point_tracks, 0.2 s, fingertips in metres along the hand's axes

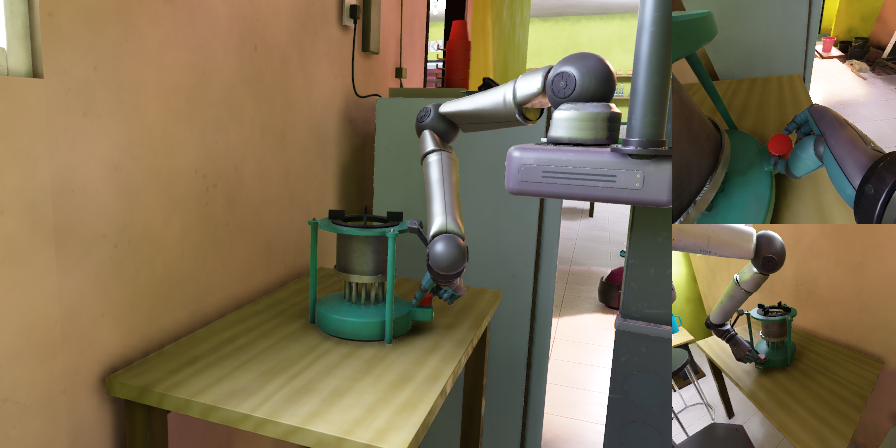R 199 165 1344, -42 67 62, 73 -16 67, 20, tips 14 22 124, 15 69 126, 7 45 63, -10 43 56, -22 42 51. Base. Camera 470, 2 -98 -18
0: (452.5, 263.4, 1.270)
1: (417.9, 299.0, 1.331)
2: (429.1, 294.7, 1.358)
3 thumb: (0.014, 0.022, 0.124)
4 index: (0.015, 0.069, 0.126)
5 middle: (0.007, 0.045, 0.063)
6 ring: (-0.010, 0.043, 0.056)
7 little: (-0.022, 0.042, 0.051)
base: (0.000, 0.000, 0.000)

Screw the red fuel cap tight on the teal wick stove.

0: (451.3, 263.5, 1.271)
1: (418.5, 297.8, 1.338)
2: (425.8, 295.0, 1.355)
3 thumb: (0.016, 0.029, 0.123)
4 index: (0.016, 0.062, 0.124)
6 ring: (-0.010, 0.044, 0.055)
7 little: (-0.021, 0.042, 0.051)
